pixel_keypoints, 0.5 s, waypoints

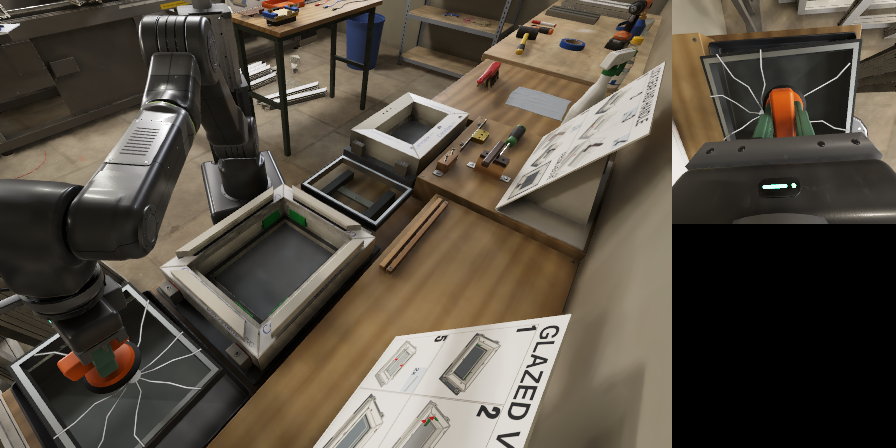R -311 176 434, -16 79 59, -80 -45 39, 26. Base. Camera 1458, 4 -69 -72

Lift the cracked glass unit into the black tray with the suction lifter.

R262658625287737618280724594 B500500500
